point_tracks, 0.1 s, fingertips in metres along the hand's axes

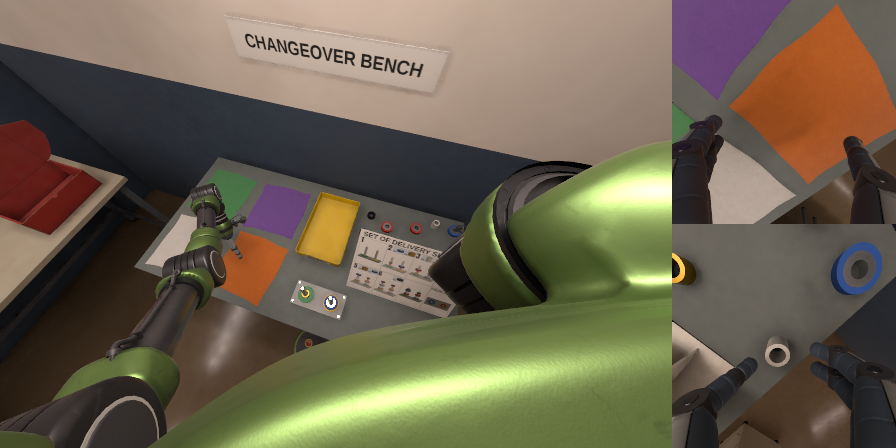R 530 126 971, 3 44 90, 85 -49 20, 57, tips 0 -38 145, 12 36 147, -12 36 147. L -417 66 935, 0 47 88, 37 82 -43, 126, tips 0 75 145, 12 -74 147, -12 -74 147. Base. Head -22 62. Camera 981, 0 -47 -88
0: (471.5, 242.0, 0.864)
1: (450.7, 256.5, 0.964)
2: (463.8, 247.5, 0.979)
3 thumb: (0.000, -0.038, 0.145)
4 index: (0.012, 0.036, 0.147)
5 middle: (-0.012, 0.036, 0.147)
10: (222.4, 225.8, 0.829)
11: (238.4, 254.3, 0.903)
12: (232.1, 224.5, 0.966)
13 thumb: (0.000, 0.075, 0.145)
14 index: (0.012, -0.074, 0.147)
15 middle: (-0.012, -0.074, 0.147)
base: (0.000, 0.000, 0.000)
head: (-0.383, 1.083)

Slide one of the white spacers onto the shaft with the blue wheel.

0: (469.7, 243.3, 0.876)
1: (448.7, 258.2, 0.973)
2: (461.3, 249.4, 0.992)
10: (222.4, 225.8, 0.828)
11: (238.4, 254.4, 0.903)
12: (232.2, 224.5, 0.966)
